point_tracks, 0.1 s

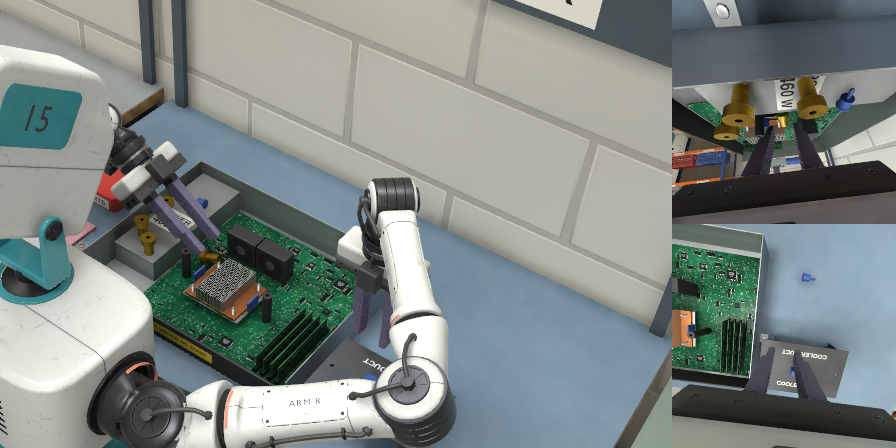R 56 161 1583, -7 74 66, 83 42 -37, 34. L -223 27 1777, 62 76 18, 48 -56 68, 34. Base. Camera 1265, 7 -75 -66
0: (380.4, 273.3, 1.503)
1: (357.1, 322.2, 1.593)
2: (387.5, 338.5, 1.573)
10: (156.4, 184.2, 1.756)
11: (212.0, 229.9, 1.795)
12: (193.8, 248.1, 1.759)
base: (0.000, 0.000, 0.000)

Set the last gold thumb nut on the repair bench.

0: (380.5, 273.4, 1.503)
1: (357.3, 322.3, 1.593)
2: (387.6, 338.6, 1.573)
10: (156.9, 191.8, 1.766)
11: (212.2, 236.9, 1.806)
12: (194.1, 255.1, 1.770)
